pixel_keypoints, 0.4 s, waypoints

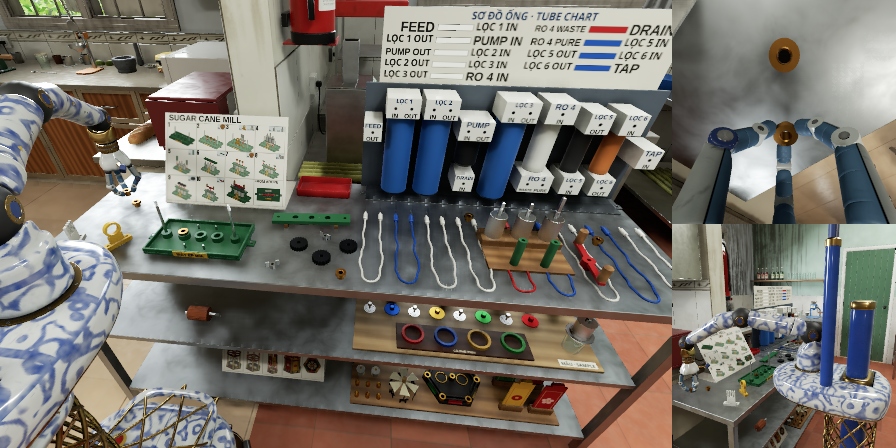R -733 -121 1203, 0 80 60, -97 14 -19, 22, tips 0 -18 146, 19 11 146, -15 9 146. Base. Camera 649, 0 -80 -59

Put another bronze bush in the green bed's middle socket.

R272369448291419449282420452t500510496i487492494m512494494 B500500500
